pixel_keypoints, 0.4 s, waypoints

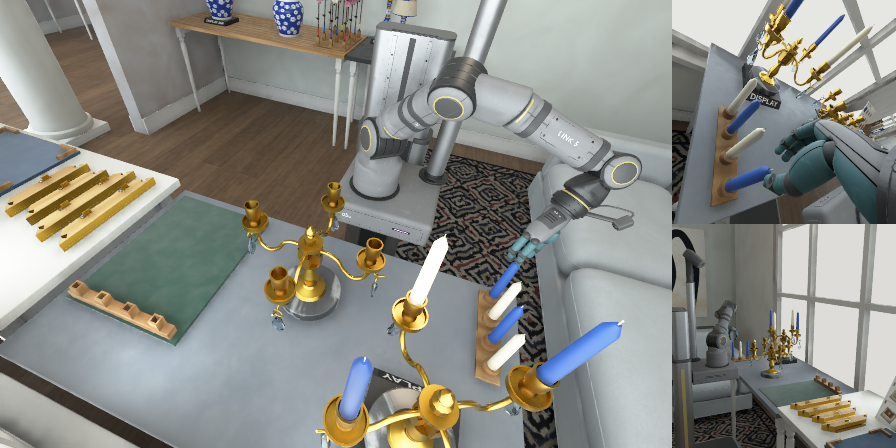R 393 67 658, -7 71 70, -91 24 -34, 27, tips 13 19 105, 20 59 105, 5 59 105. Base. Camera 656, 7 -71 -70

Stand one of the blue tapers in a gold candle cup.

R700514572679565561664575562t500500500i500500500m500500500 B500500500
